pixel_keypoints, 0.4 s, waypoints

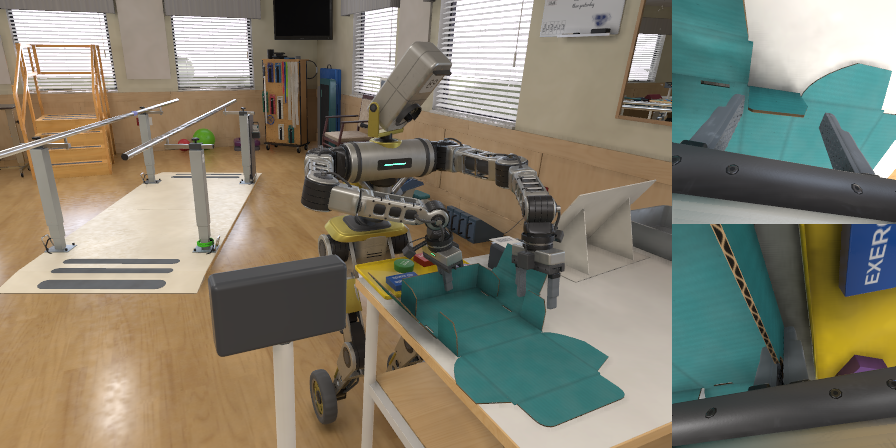R 294 162 1201, 24 88 41, -40 -30 87, 3. L 466 170 1055, 6 98 20, 39 16 -91, 79. Base. Camera 1399, 1 -94 -35

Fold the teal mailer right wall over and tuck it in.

R602539504610598509606594503 L695551517710634519677613517 B500500500
